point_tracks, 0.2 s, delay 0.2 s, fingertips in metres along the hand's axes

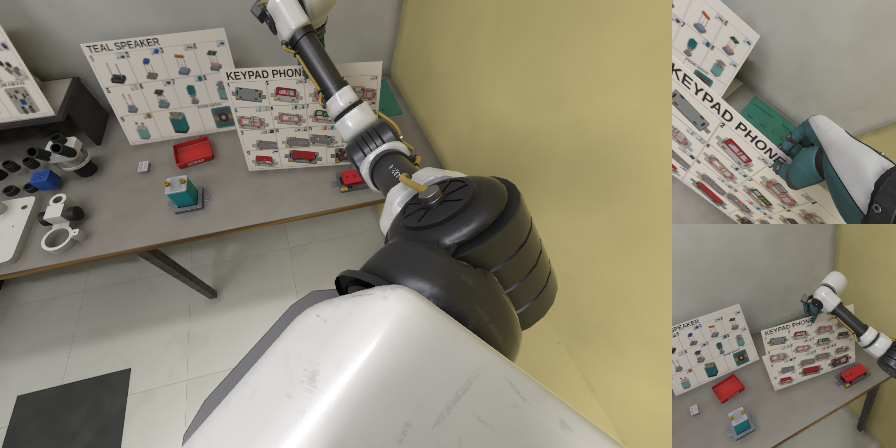R -80 -403 699, 0 51 86, -23 -84 50, 0, tips 16 35 124, 22 48 124, 5 46 124, -12 45 121, -27 52 108. Base. Head -50 60. Camera 684, 0 -50 -87
0: (299.4, 15.7, 0.595)
1: (305.3, 71.7, 0.694)
2: (304.0, 67.6, 0.704)
3 thumb: (0.016, 0.035, 0.124)
4 index: (0.022, 0.048, 0.124)
5 middle: (0.005, 0.046, 0.124)
6 ring: (-0.012, 0.045, 0.121)
7 little: (-0.027, 0.052, 0.108)
base: (0.000, 0.000, 0.000)
head: (-0.871, 1.046)

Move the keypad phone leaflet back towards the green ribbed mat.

0: (297.4, 16.3, 0.623)
1: (303.4, 70.0, 0.722)
2: (302.2, 65.9, 0.732)
3 thumb: (0.015, 0.064, 0.110)
4 index: (0.019, 0.033, 0.116)
5 middle: (0.005, 0.038, 0.119)
6 ring: (-0.011, 0.041, 0.118)
head: (-0.871, 1.045)
